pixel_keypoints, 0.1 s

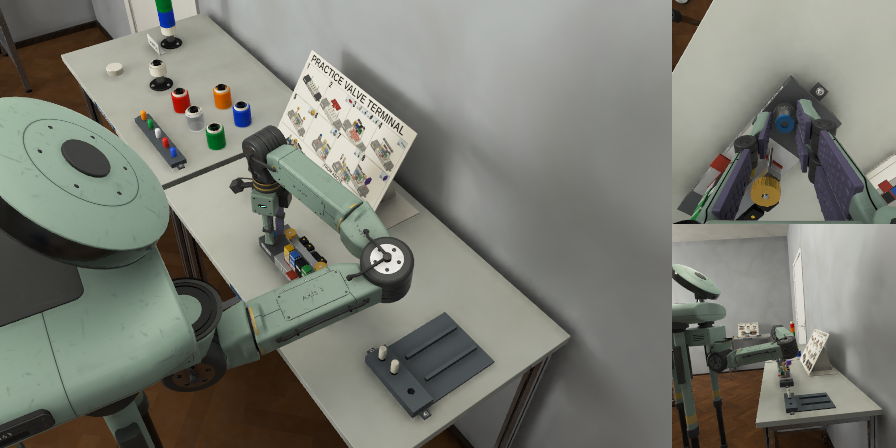R -145 18 1455, -1 70 71, 25 -69 68, 24. Base. Camera 1115, 1 -70 -71

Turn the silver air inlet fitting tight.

R432453500434515506438506494 B500500500
